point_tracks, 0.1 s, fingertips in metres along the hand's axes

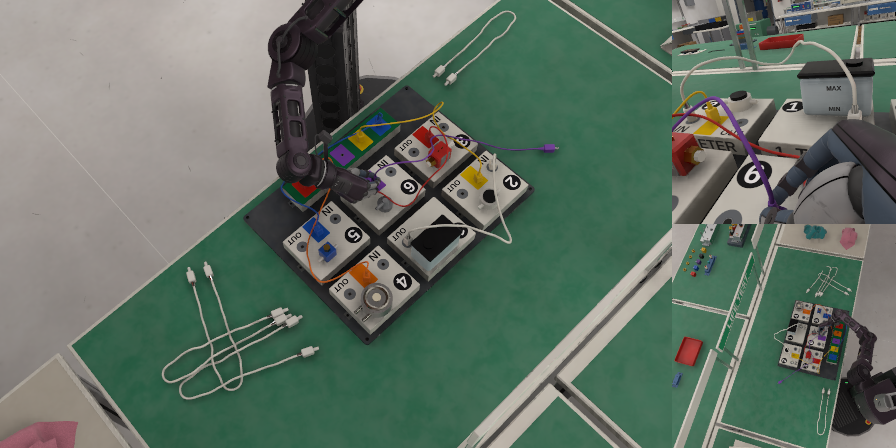R 86 -104 1613, 59 -19 78, 67 65 -35, 0, tips 13 31 104, 14 47 105, 5 37 62, -8 33 55, -18 33 50. Base. Camera 1486, -5 -44 -90
0: (342.2, 185.0, 1.519)
1: (370.1, 174.4, 1.616)
2: (376.3, 179.9, 1.609)
3 thumb: (0.013, 0.031, 0.104)
4 index: (0.014, 0.047, 0.105)
5 middle: (0.005, 0.037, 0.062)
6 ring: (-0.008, 0.033, 0.055)
7 little: (-0.018, 0.033, 0.050)
base: (0.000, 0.000, 0.000)

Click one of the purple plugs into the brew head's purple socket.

0: (341.6, 185.3, 1.524)
1: (369.5, 174.6, 1.621)
2: (375.6, 180.1, 1.614)
3 thumb: (0.017, 0.060, 0.088)
4 index: (0.020, 0.018, 0.087)
5 middle: (0.005, 0.037, 0.059)
6 ring: (-0.008, 0.033, 0.053)
7 little: (-0.018, 0.033, 0.048)
